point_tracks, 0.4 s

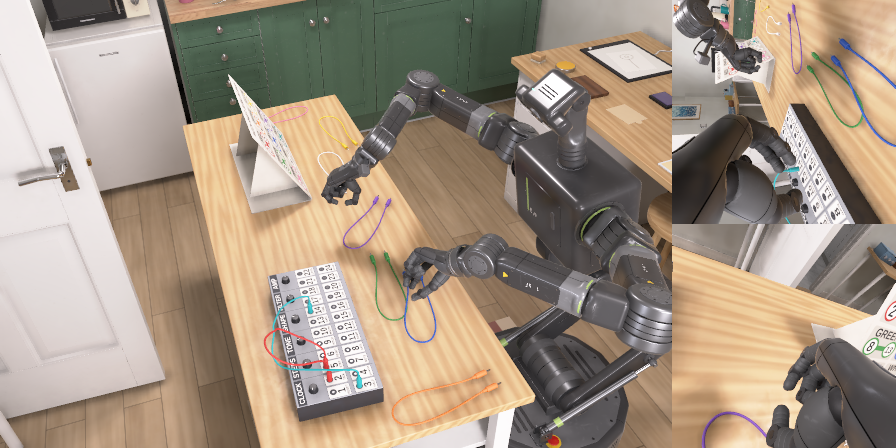R 17 -52 1804, 5 82 57, -97 -10 23, 8, tips 17 31 106, 18 63 108, 6 43 74, -10 40 66, -22 39 60. L 170 143 1430, -58 71 40, 21 61 -77, 24, tips 15 -27 124, 24 -66 125, 6 -66 125, -10 -40 66, -22 -39 60. Base. Camera 1213, -6 -77 -63
0: (338.8, 166.9, 1.735)
1: (345.9, 204.8, 1.801)
2: (336.2, 203.9, 1.807)
3: (0.017, 0.031, 0.106)
4: (0.018, 0.063, 0.108)
5: (0.006, 0.043, 0.074)
6: (-0.010, 0.040, 0.066)
7: (-0.022, 0.039, 0.060)
10: (447.8, 250.1, 1.381)
11: (415.6, 295.0, 1.413)
12: (409.5, 281.2, 1.447)
13: (0.015, -0.027, 0.124)
14: (0.024, -0.066, 0.125)
15: (0.006, -0.066, 0.125)
16: (-0.010, -0.040, 0.066)
17: (-0.022, -0.039, 0.060)
base: (0.000, 0.000, 0.000)

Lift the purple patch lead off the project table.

0: (340.0, 185.2, 1.772)
1: (346.7, 221.7, 1.838)
2: (337.2, 220.6, 1.845)
4: (0.018, 0.064, 0.108)
5: (0.006, 0.044, 0.074)
6: (-0.011, 0.040, 0.066)
7: (-0.021, 0.039, 0.060)
10: (447.6, 249.9, 1.382)
11: (415.4, 294.8, 1.413)
12: (409.3, 281.1, 1.447)
14: (0.024, -0.067, 0.125)
15: (0.006, -0.067, 0.125)
16: (-0.010, -0.040, 0.065)
17: (-0.021, -0.039, 0.060)
